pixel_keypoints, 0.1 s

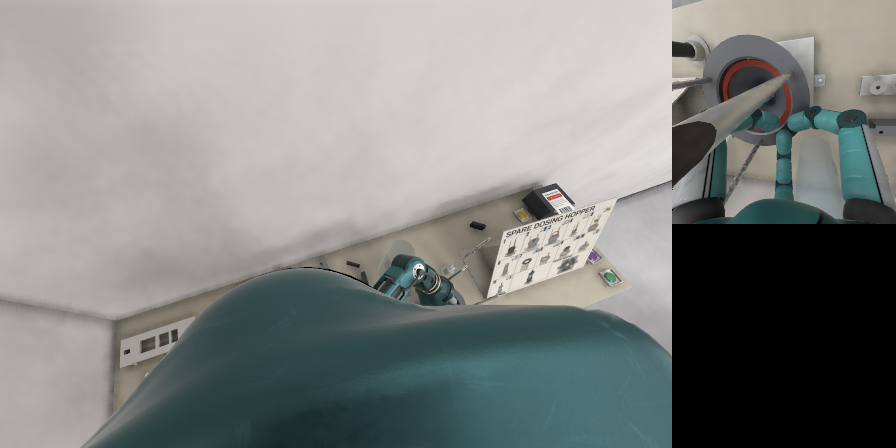R 293 238 795, 22 52 83, -93 -14 34, 12, tips 0 -15 136, 12 7 136, -12 7 136. Base. Head -20 62. Camera 1700, 0 -47 -88

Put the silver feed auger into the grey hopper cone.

R597595500600616498585610502t500498500i502502500m498502500
